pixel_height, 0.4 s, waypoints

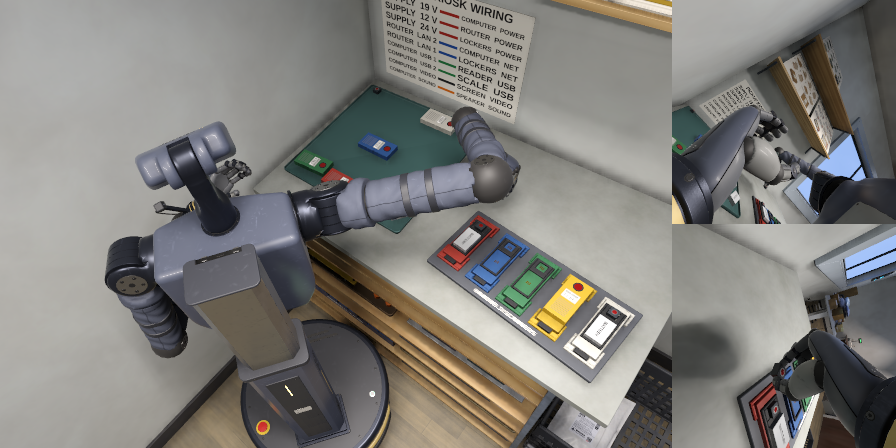R 289 1060 828, -9 91 -41, 97 -1 -23, 8, tips 15 31 124, 15 62 125, 6 45 63, -10 42 56, -22 42 51. L -377 873 792, 87 -38 -31, -18 34 -92, 52, tips 15 -14 124, 21 -80 125, 4 -80 125, -12 -81 122, -27 -83 109. Base. Camera 1154, -12 80 58, 99 15 0

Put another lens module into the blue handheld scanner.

R510224086499550502492t501515495i502484494m500500500r500500500l501499500 L236179282t500501500i500500500m500500500r500500500l499499501 B500500500
